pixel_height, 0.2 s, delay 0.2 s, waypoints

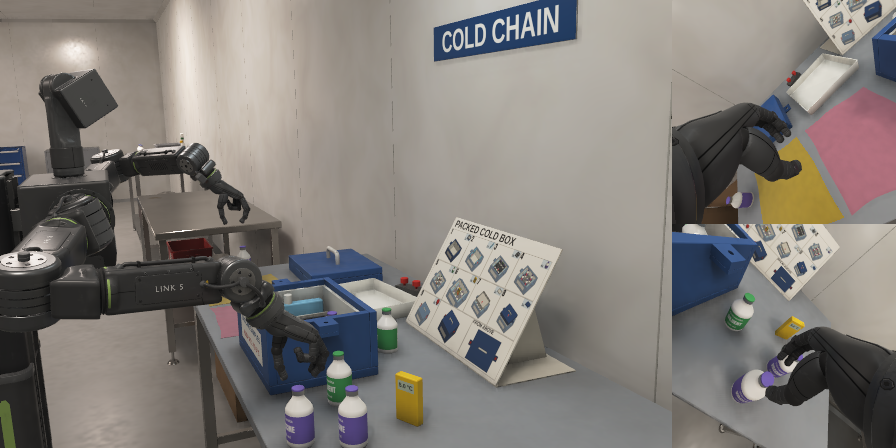R -80 433 997, 0 100 0, 94 0 35, 38, tips 13 14 104, 20 64 105, 5 65 105, -8 34 55, -18 32 50. L -299 304 1750, 0 100 0, -94 0 -34, 34, tips 12 -16 104, 20 -62 105, 5 -63 105, -8 -34 55, -18 -33 50. Base. Camera 563, -1 18 98, 100 4 0

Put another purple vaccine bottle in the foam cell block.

R298382108500500500501t500500500i500500500m500500499l500500499 L232219259499500500501t500500500i500500500m500500500r500500500l500500500 B500501500
